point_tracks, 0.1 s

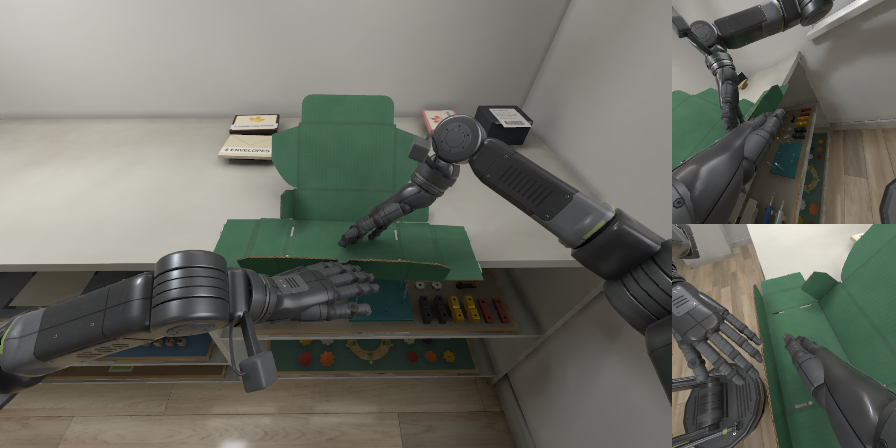R 93 64 512, -2 100 6, -77 -6 63, 30, tips 55 104 75, 27 144 97, 5 153 102, -15 146 96, -39 120 88. L -20 161 456, 17 70 69, -80 51 -32, 29, tips 55 -104 74, 27 -144 97, 5 -153 102, -20 -146 96, -39 -125 83. Base. Head 0 36. Camera 1274, 0 -71 -71
0: (390.6, 190.2, 0.505)
1: (401.6, 261.6, 0.497)
2: (376.1, 257.8, 0.528)
3: (0.055, 0.104, 0.075)
4: (0.027, 0.144, 0.097)
5: (0.005, 0.153, 0.102)
6: (-0.015, 0.146, 0.096)
7: (-0.039, 0.120, 0.088)
10: (303.2, 283.5, 0.373)
11: (309.0, 337.4, 0.448)
12: (334.9, 317.3, 0.464)
13: (0.055, -0.104, 0.074)
14: (0.027, -0.144, 0.097)
15: (0.005, -0.153, 0.102)
16: (-0.020, -0.146, 0.096)
17: (-0.039, -0.125, 0.083)
base: (0.000, 0.000, 0.000)
head: (-0.001, 0.630)

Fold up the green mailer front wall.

0: (387.7, 198.1, 0.522)
1: (402.3, 267.0, 0.503)
2: (377.9, 265.2, 0.536)
3: (0.056, 0.104, 0.074)
4: (0.027, 0.143, 0.097)
6: (-0.040, 0.132, 0.105)
7: (-0.040, 0.123, 0.085)
10: (280.0, 302.3, 0.372)
11: (290.6, 350.9, 0.450)
12: (317.0, 330.6, 0.465)
13: (0.056, -0.104, 0.074)
14: (0.027, -0.143, 0.097)
16: (-0.018, -0.145, 0.097)
17: (-0.039, -0.122, 0.086)
head: (0.001, 0.629)
